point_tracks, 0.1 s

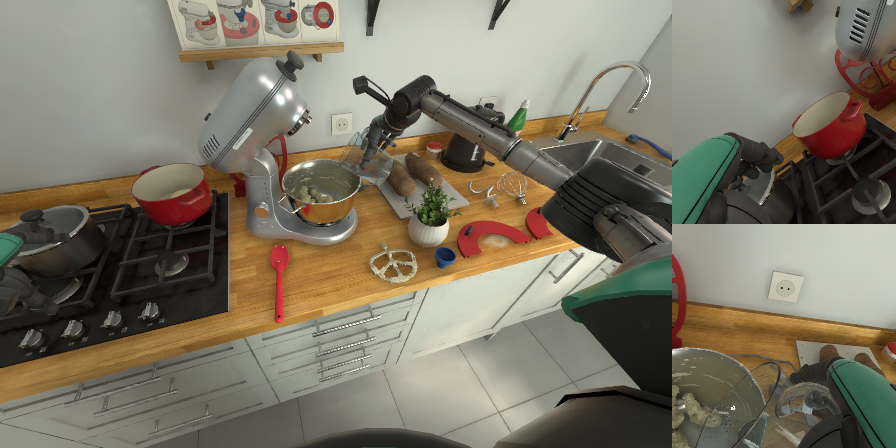R 76 -181 699, -35 67 65, 12 -65 75, 85, tips 15 -1 125, 21 100 125, 4 98 125, -12 96 122, -28 95 107. L -454 76 428, -11 37 92, 24 91 -34, 96, tips 15 12 123, 21 -106 124, 4 -106 125, -13 -107 122, -28 -104 102. Base. Head -21 43. Camera 1514, 0 -73 -69
0: (385.9, 110.8, 0.621)
1: (363.3, 163.8, 0.660)
2: (364.8, 145.3, 0.738)
3: (0.015, -0.001, 0.125)
4: (0.021, 0.100, 0.125)
5: (0.004, 0.098, 0.125)
6: (-0.012, 0.096, 0.122)
7: (-0.028, 0.095, 0.107)
10: (-34.7, 249.3, 0.317)
11: (48.6, 306.8, 0.408)
12: (57.1, 236.7, 0.448)
13: (0.015, 0.012, 0.123)
14: (0.021, -0.106, 0.124)
15: (0.004, -0.106, 0.125)
16: (-0.013, -0.107, 0.122)
17: (-0.028, -0.104, 0.102)
base: (0.000, 0.000, 0.000)
head: (-0.358, 0.758)

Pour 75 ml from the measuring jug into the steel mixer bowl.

0: (385.9, 110.2, 0.620)
1: (363.4, 161.9, 0.664)
2: (364.7, 146.1, 0.732)
3: (0.018, 0.051, 0.117)
4: (0.021, 0.071, 0.127)
5: (0.004, 0.082, 0.125)
6: (-0.012, 0.089, 0.122)
7: (-0.028, 0.096, 0.107)
10: (-35.2, 249.5, 0.317)
11: (48.3, 307.0, 0.408)
12: (56.8, 236.9, 0.447)
